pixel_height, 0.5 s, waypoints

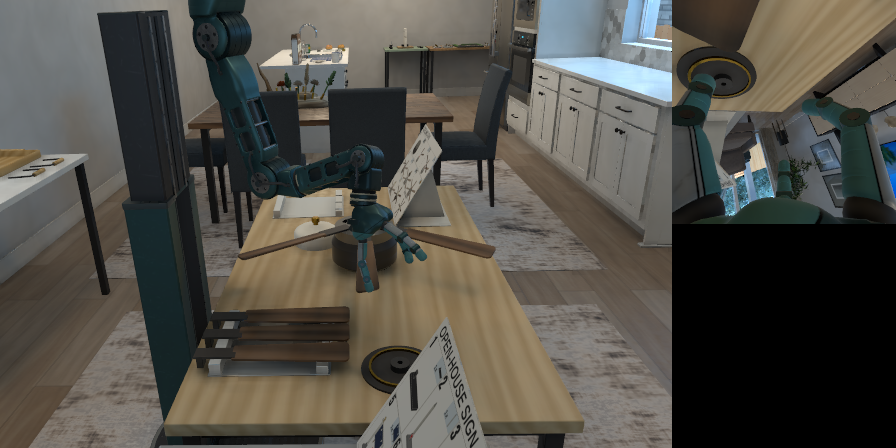R 128 539 1102, 57 77 -29, 82 -56 13, 125, tips 0 -90 150, 29 17 152, -77 45 150. Base. Camera 723, -1 37 93, 100 3 0

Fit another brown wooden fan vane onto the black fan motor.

R366283162524569476499t500500500i500500501m500500500 B500500500
